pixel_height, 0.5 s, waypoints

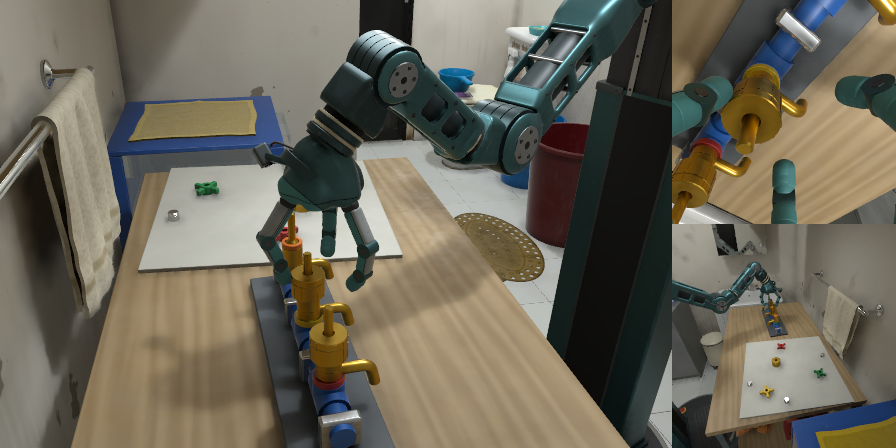R -16 380 624, -1 100 0, 93 1 38, 77, tips 0 -47 152, 40 23 152, -40 23 152. Base. Camera 504, 0 46 89, 100 0 0

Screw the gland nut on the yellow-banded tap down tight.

R338255122500500500499t500502500i500500500m500500500 B500500500
